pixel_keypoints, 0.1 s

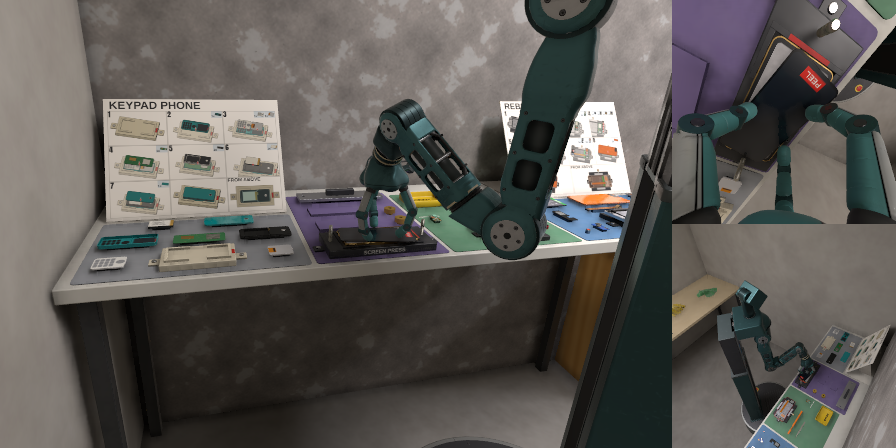R 95 10 948, -2 94 35, 26 34 -90, 65, tips 0 -44 152, 32 19 151, -35 20 152. Base. Camera 1198, 3 -93 -36

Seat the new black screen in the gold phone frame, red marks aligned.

R548419499539495493551512503t500508500i495497500m508496499 B500500500
